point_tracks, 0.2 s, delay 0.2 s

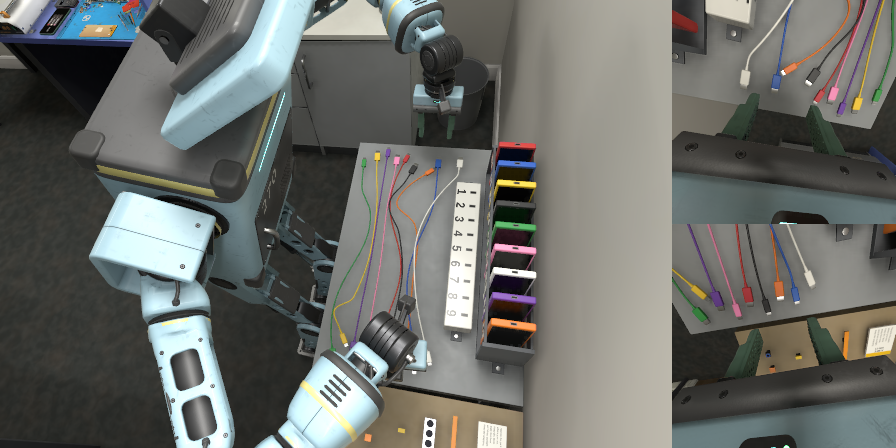R 123 270 879, 20 43 88, 97 3 -23, 55. L 250 -231 1130, 11 65 76, -97 -11 23, 58. Base. Camera 1025, -16 -47 -87
0: (392.5, 350.2, 0.773)
1: (378.8, 359.2, 0.888)
2: (417.5, 363.0, 0.870)
10: (437.7, 89.6, 1.039)
11: (418.8, 130.2, 1.139)
12: (450.5, 132.2, 1.120)
base: (0.000, 0.000, 0.000)

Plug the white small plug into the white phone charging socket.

0: (398.4, 327.1, 0.805)
1: (393.6, 356.7, 0.897)
2: (413.5, 356.9, 0.888)
10: (445.7, 98.7, 1.041)
11: (433.8, 135.4, 1.144)
12: (451.1, 136.8, 1.133)
